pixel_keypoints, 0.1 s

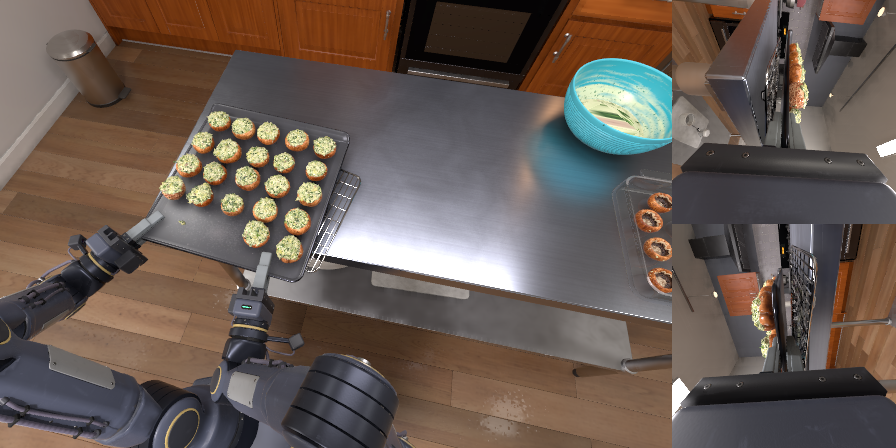R -137 71 678, 14 -89 44, 0 44 90, 7. L -372 -10 720, 67 -67 33, 0 -44 -90, 7. Camera 676, 0 -46 -89

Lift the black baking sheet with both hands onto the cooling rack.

R418647519430553520432558510 L278555518324491518328498510
